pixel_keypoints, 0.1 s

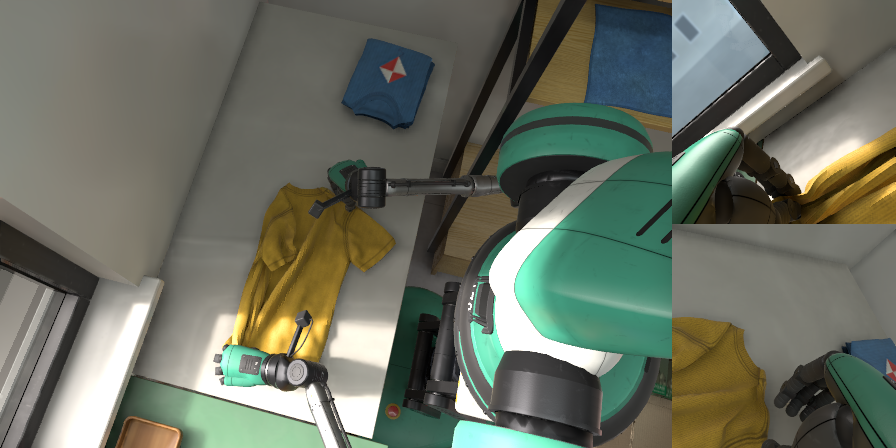R 18 -55 1181, 7 44 89, -43 -80 42, 30, tips 15 24 124, 21 69 125, 4 69 126, -13 70 122, -28 71 109. L -216 279 1144, -37 25 90, 92 27 30, 0, tips 15 -38 125, 22 -52 126, 6 -51 126, -13 -47 122, -27 -49 110. Base. Camera 1199, 0 -33 -94

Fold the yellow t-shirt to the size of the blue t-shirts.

R501417500511476499499446501t500499500i500500500m500501500r500500500l500500500 L409695500t507453471i496530484m499514492r500500500l499499500 B500500500
